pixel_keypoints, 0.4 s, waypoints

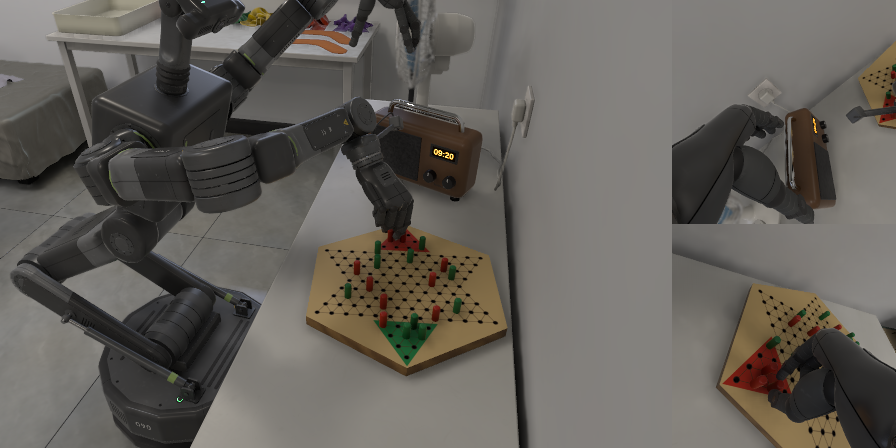R 106 13 996, 0 82 57, 65 44 -63, 6, tips 16 32 124, 16 60 126, 6 45 63, -10 43 56, -22 42 51. L 92 -360 1033, 0 82 57, -96 -17 24, 96, tips 15 12 123, 21 -106 124, 4 -106 125, -13 -107 122, -28 -104 102. Base. Camera 625, 0 -82 -57

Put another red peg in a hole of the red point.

R556415480546493484558504480t499498500i499504500m500498509r500498504l501496505 L548138500517227500573234500 B500500500
